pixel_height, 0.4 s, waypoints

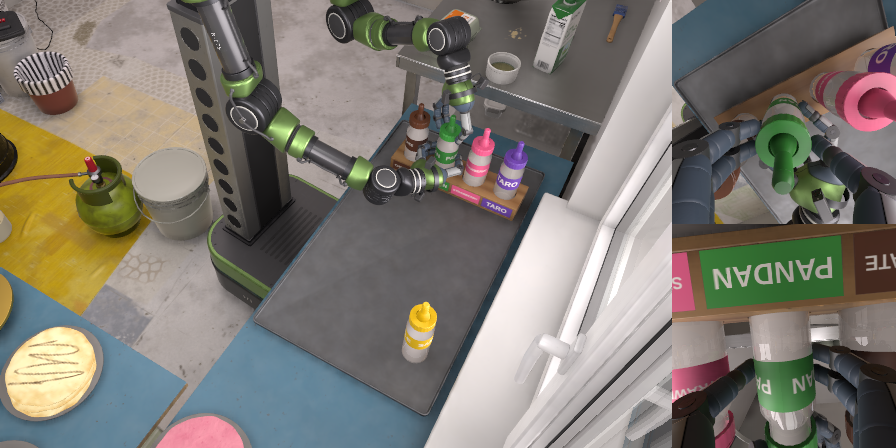R 274 1038 1020, 51 21 83, -85 0 52, 48, tips 0 -33 145, 12 33 146, -12 32 147. L 276 962 1025, 0 100 0, 45 0 -89, 48, tips 0 34 145, 12 -31 146, -12 -32 146. Base. Camera 1137, -1 79 61, 100 1 0

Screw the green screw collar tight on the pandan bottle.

R445153099500500500485t500522494i500482496m500481495 L450130174500572500480t500477494i500516496m500516496 B500500500
